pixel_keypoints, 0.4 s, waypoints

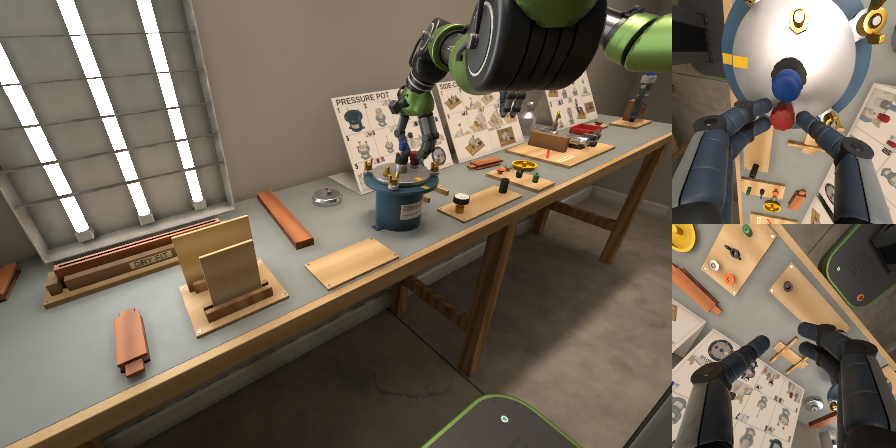R 451 -304 865, 3 86 50, -15 50 -85, 30, tips 0 -24 145, 12 23 147, -12 23 146. L 191 -175 793, 9 90 43, -59 -30 75, 25, tips 0 21 146, 12 -21 147, -12 -21 147. Base. Camera 428, -4 -87 -50

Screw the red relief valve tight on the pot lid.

R679252500665325504671331496t500499500i500500500m500500500 L577314490569392481584390516t500496500i500505500m500506499 B500500500
